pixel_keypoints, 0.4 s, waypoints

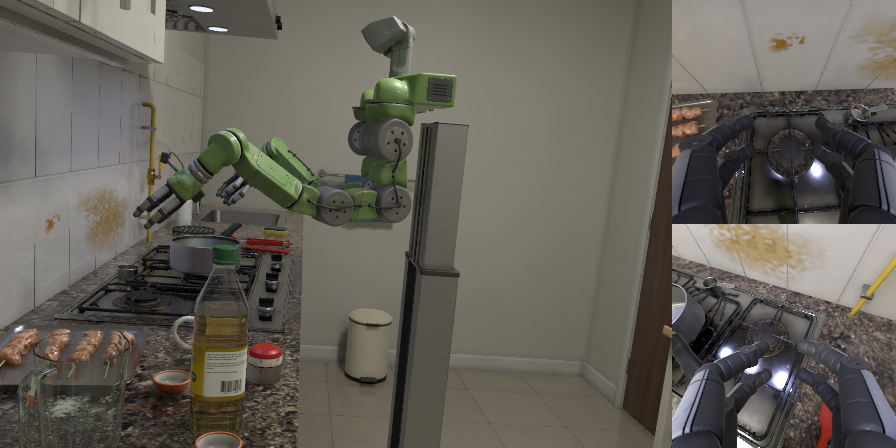R -392 -93 2107, -67 70 -24, -47 -16 87, 30, tips 19 -23 146, 18 23 147, -18 23 147, -18 -23 147. L -444 -20 1425, -76 64 11, 2 -15 99, 68, tips 18 42 146, 18 -42 147, -18 -42 146, -18 41 146. Base. Camera 441, 8 -99 -14

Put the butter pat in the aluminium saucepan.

R413425500391461498387458502t500500500i500500501m500500501r500499500 L367448453332495449325504441t500500500i500500500m500500500r500499500
